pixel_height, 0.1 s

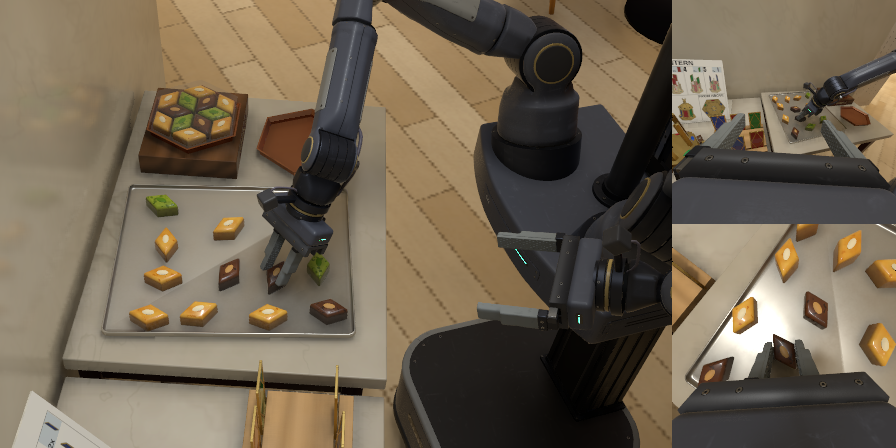R -35 1069 880, -35 89 -29, -64 0 77, 31. L 251 800 666, -90 29 32, 33 -2 94, 110. Base. Camera 1104, 4 73 68, 100 -6 0

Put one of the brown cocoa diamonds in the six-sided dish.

R275264047500500500499 L497274304
